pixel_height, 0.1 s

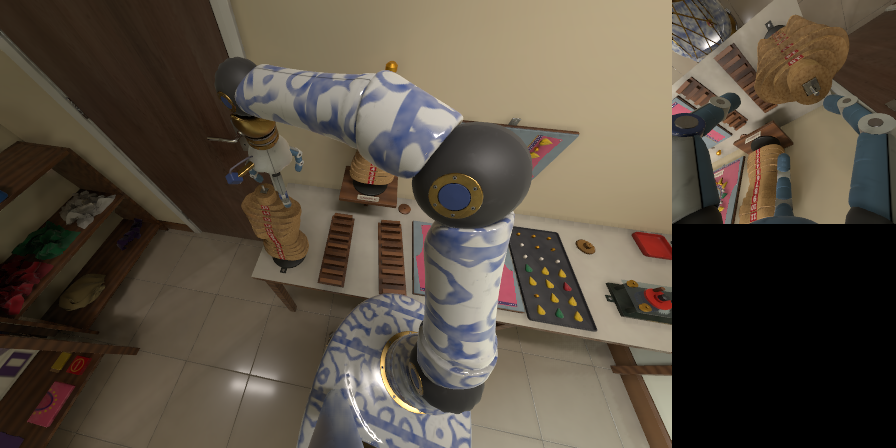R -137 419 391, 0 98 18, -32 -17 93, 102, tips 0 -62 147, 50 29 147, -50 29 147. Base. Camera 831, 0 84 53, 100 0 0

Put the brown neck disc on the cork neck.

R302181410504491498482t500507500i490494500m510494500 B500500500
